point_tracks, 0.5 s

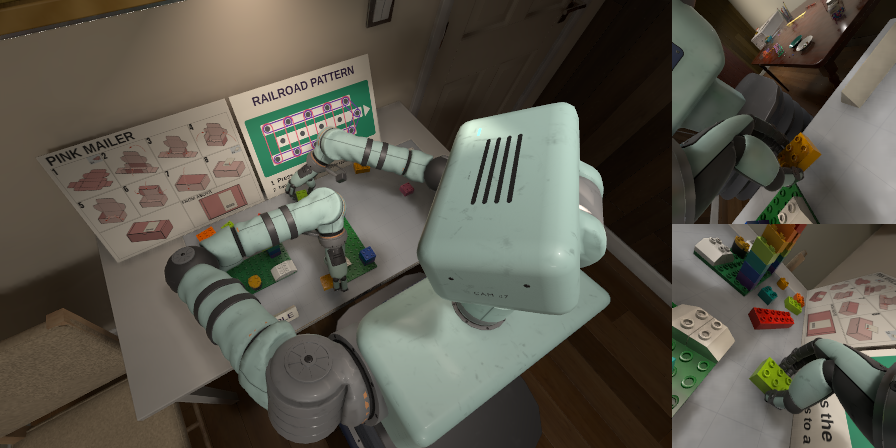R -100 -86 943, -3 51 86, -96 24 -18, 25, tips 13 21 104, 18 59 105, 4 59 105. L -3 135 780, -3 51 86, -37 -81 46, 26, tips 13 -20 104, 18 -58 105, 4 -58 105. Base. Camera 798, 4 -51 -86
0: (298.7, 167.8, 0.840)
1: (308.8, 192.5, 0.947)
2: (294.0, 195.9, 0.939)
3: (0.013, 0.021, 0.104)
4: (0.018, 0.059, 0.105)
5: (0.004, 0.059, 0.105)
10: (335.3, 257.5, 0.676)
11: (330.4, 269.5, 0.790)
12: (337.1, 285.9, 0.769)
13: (0.013, -0.020, 0.104)
14: (0.018, -0.058, 0.105)
15: (0.004, -0.058, 0.105)
base: (0.000, 0.000, 0.000)

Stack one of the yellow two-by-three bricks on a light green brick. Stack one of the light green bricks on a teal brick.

0: (298.0, 158.5, 0.808)
1: (306.1, 185.7, 0.914)
2: (295.6, 188.0, 0.908)
3: (0.015, 0.039, 0.099)
4: (0.017, 0.047, 0.102)
5: (0.004, 0.051, 0.102)
10: (335.7, 256.2, 0.672)
11: (331.7, 271.2, 0.782)
12: (336.3, 282.5, 0.768)
13: (0.013, -0.034, 0.100)
14: (0.018, -0.047, 0.102)
15: (0.004, -0.053, 0.103)
